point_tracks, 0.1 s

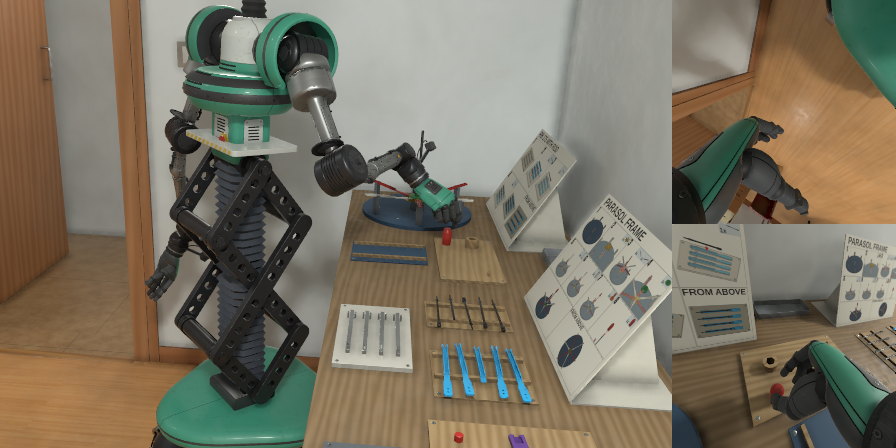R 305 -10 1845, 26 77 59, 71 27 -65, 16, tips 15 25 124, 15 69 126, 6 43 74, -10 41 66, -22 40 59. L -591 211 2172, -61 67 -42, 4 -51 -86, 96, tips 15 12 123, 21 -106 124, 4 -106 125, -13 -107 122, -28 -104 102. Base. Camera 1426, 4 -94 -33
0: (439.5, 184.2, 1.774)
1: (441.5, 217.7, 1.856)
2: (452.2, 221.2, 1.833)
3: (0.015, 0.025, 0.124)
4: (0.015, 0.069, 0.126)
5: (0.006, 0.043, 0.074)
6: (-0.010, 0.041, 0.066)
7: (-0.022, 0.040, 0.059)
10: (177.4, 263.0, 2.222)
11: (147.2, 281.1, 2.122)
12: (154.2, 296.3, 2.222)
13: (0.015, 0.012, 0.123)
14: (0.021, -0.106, 0.124)
15: (0.004, -0.106, 0.125)
16: (-0.013, -0.107, 0.122)
17: (-0.028, -0.104, 0.102)
base: (0.000, 0.000, 0.000)

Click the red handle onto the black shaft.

0: (439.4, 186.1, 1.776)
1: (441.0, 219.5, 1.859)
2: (452.3, 223.1, 1.834)
3: (0.015, 0.023, 0.124)
4: (0.015, 0.071, 0.126)
5: (0.006, 0.043, 0.075)
7: (-0.021, 0.039, 0.058)
10: (177.4, 263.0, 2.223)
11: (147.2, 281.1, 2.122)
12: (154.2, 296.3, 2.222)
